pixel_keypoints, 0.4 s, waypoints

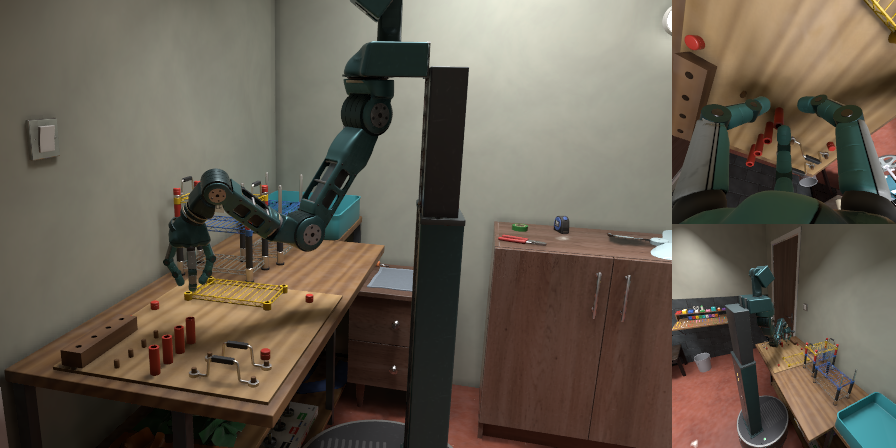R -340 135 1363, -2 96 26, 97 8 -21, 38, tips 0 -28 153, 24 14 153, -23 13 152. Base. Camera 603, 2 -97 -24

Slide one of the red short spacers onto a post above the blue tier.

R353543457341618454368619459t500500500i500500499m500501500
